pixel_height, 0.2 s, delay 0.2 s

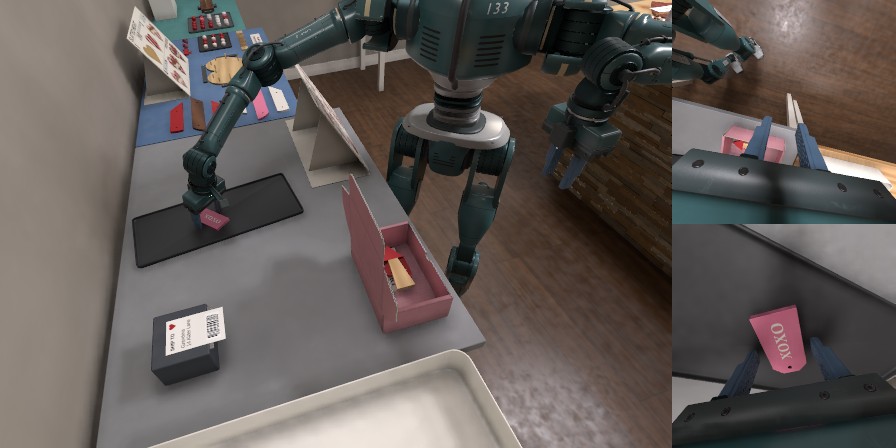R -401 738 779, -21 97 13, -52 0 -86, 71. L 392 469 570, -2 100 0, 34 1 -94, 34. Base. Camera 756, -4 71 70, 100 5 0

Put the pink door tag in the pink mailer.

R207215019500500500490 L557174287 B500500500
